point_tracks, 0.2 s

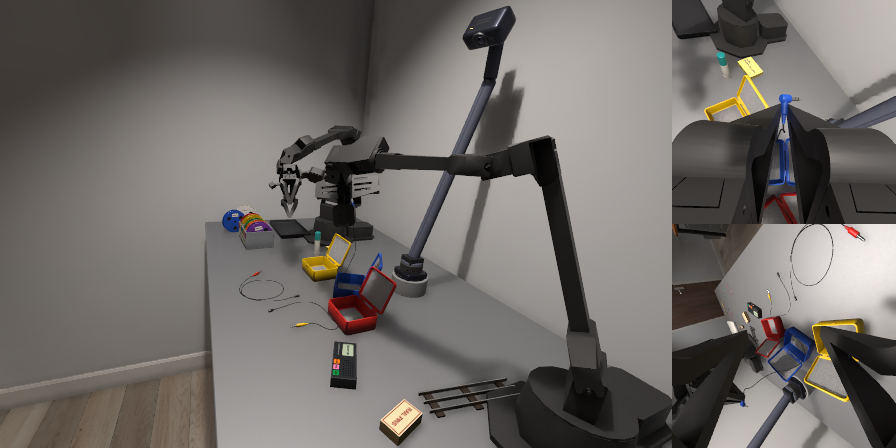R -133 -48 901, 13 85 -51, -13 52 84, 66. L 46 -48 810, 21 42 88, 98 -7 -20, 5. Camera 408, 7 -96 -27
0: (287.7, 175.1, 0.963)
1: (289.8, 198.0, 0.865)
2: (289.6, 214.7, 0.938)
10: (343.8, 180.2, 0.704)
11: (357.0, 204.5, 0.807)
12: (347.6, 205.3, 0.812)

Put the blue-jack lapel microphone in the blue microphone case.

0: (287.7, 175.1, 0.962)
1: (289.9, 198.0, 0.865)
2: (289.6, 214.7, 0.938)
10: (351.2, 186.5, 0.692)
11: (362.4, 212.2, 0.794)
12: (354.7, 212.7, 0.798)
